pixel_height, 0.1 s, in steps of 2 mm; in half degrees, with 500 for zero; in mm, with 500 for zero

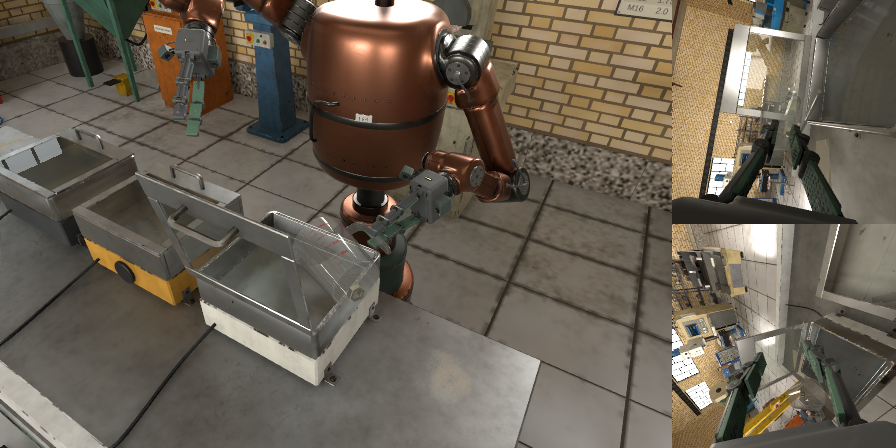R -307 412 872, -6 63 -78, 3 78 63, 65. L 87 577 699, -75 16 -64, 17 99 5, 21. Camera 1730, 0 62 79, 100 0 0

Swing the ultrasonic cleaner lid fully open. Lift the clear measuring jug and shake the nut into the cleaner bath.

R185115660502496499540 L379234575485503491480
